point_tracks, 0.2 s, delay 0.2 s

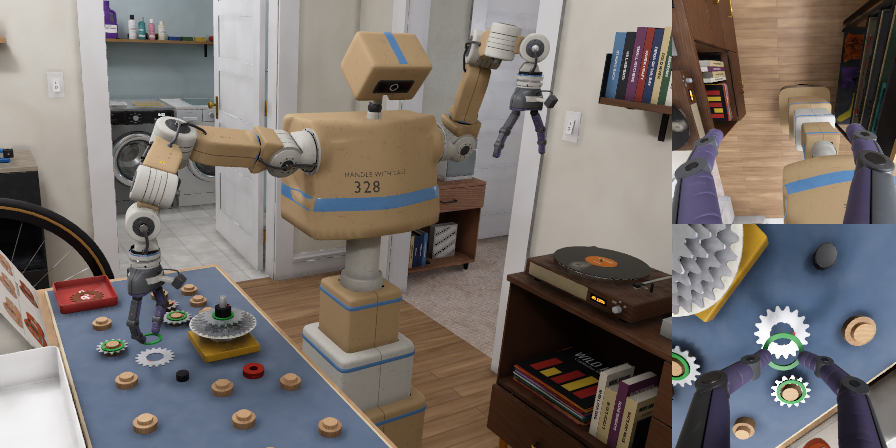R -380 219 1284, -4 95 30, -35 27 -90, 27, tips 0 -21 146, 0 22 147. L 440 -177 1511, -5 95 30, -87 11 -49, 126, tips 0 75 146, 0 -74 147. Base. Camera 1540, 5 -95 -30
0: (145.2, 276.0, 1.248)
1: (155.0, 325.9, 1.305)
2: (140.8, 335.7, 1.263)
3: (0.000, -0.021, 0.146)
4: (0.000, 0.022, 0.147)
10: (526.1, 98.2, 1.475)
11: (496.6, 150.8, 1.476)
12: (540.8, 147.4, 1.547)
13: (0.000, 0.075, 0.146)
14: (0.000, -0.074, 0.147)
base: (0.000, 0.000, 0.000)

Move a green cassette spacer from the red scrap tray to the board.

0: (149.2, 285.3, 1.254)
1: (158.1, 336.7, 1.303)
2: (145.8, 342.5, 1.277)
3: (0.000, -0.016, 0.145)
4: (0.000, 0.016, 0.145)
10: (526.1, 98.2, 1.475)
11: (496.7, 150.8, 1.476)
12: (540.9, 147.4, 1.547)
